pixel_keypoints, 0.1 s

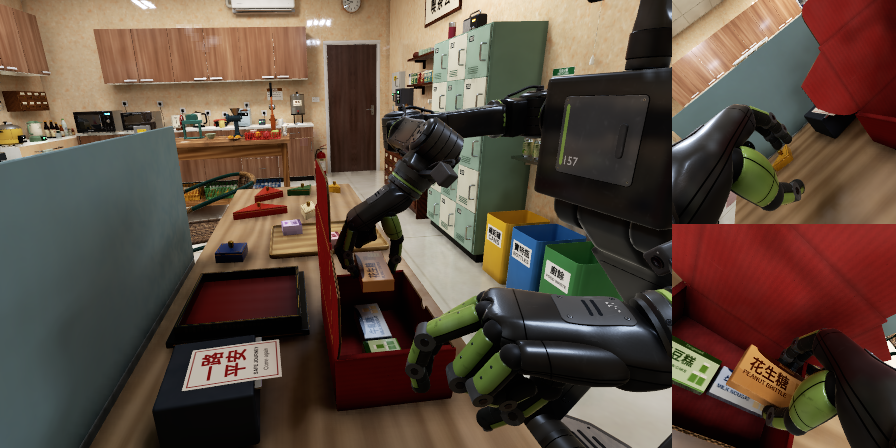R 58 72 634, 3 95 32, -100 5 -5, 46, tips 16 14 124, 24 75 125, 6 75 125, -10 42 56, -22 41 51. L 99 137 309, -48 77 41, 83 55 -5, 46, tips 15 -16 124, 24 -77 125, 7 -78 125, -10 -40 66, -21 -39 60. Base. Camera 1187, -3 -95 -31

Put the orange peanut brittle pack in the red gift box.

R535466460551572462520576459t501509499i499494499m500497499r500500500l501500501 L728595500653783500588718499t500500500i500499500m500500500r500500500l500501499 B500500500
